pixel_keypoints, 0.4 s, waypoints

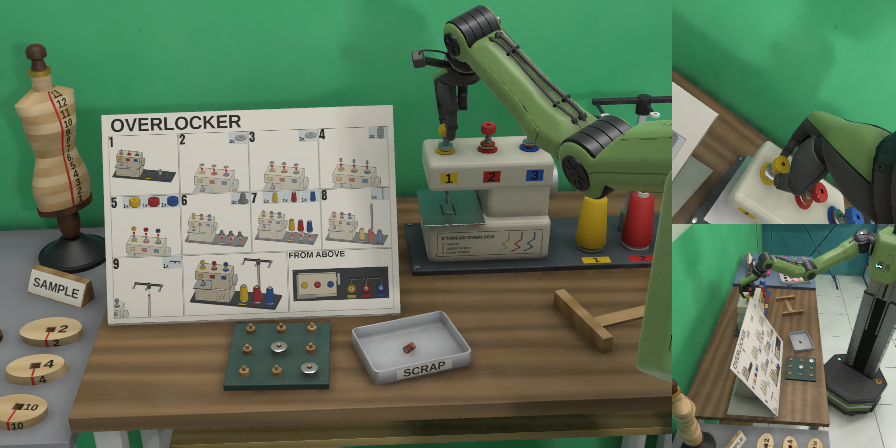R 188 -163 1554, 3 88 48, -7 -48 87, 12, tips 11 27 124, 16 64 125, 7 45 69, -10 41 63. Base. Camera 856, -3 -87 -48

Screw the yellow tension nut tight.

R611254499610362498606349501t504497501i500505501m500500499r500500500 B500500500
